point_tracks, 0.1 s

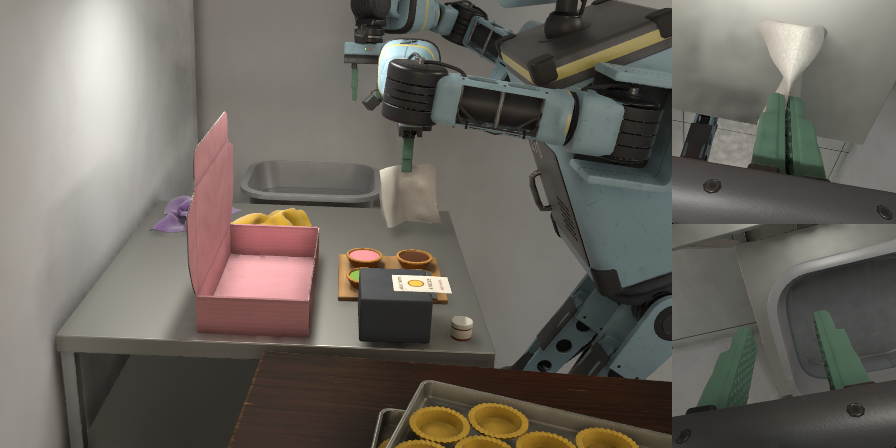R 72 -300 1780, -4 97 22, -100 -4 2, 44. L 146 -121 1576, -3 94 34, 4 -34 94, 2. Base. Camera 580, 3 -94 -35
0: (368.0, 42.1, 1.754)
1: (379.3, 95.2, 1.780)
2: (352.0, 94.2, 1.781)
10: (409.4, 107.1, 1.535)
11: (405.3, 163.2, 1.586)
12: (405.8, 166.0, 1.565)
base: (0.000, 0.000, 0.000)

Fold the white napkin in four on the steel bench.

0: (367.9, 42.2, 1.754)
1: (379.2, 95.3, 1.780)
2: (351.9, 94.3, 1.781)
10: (417.1, 104.9, 1.533)
11: (412.9, 161.2, 1.583)
12: (413.5, 163.8, 1.564)
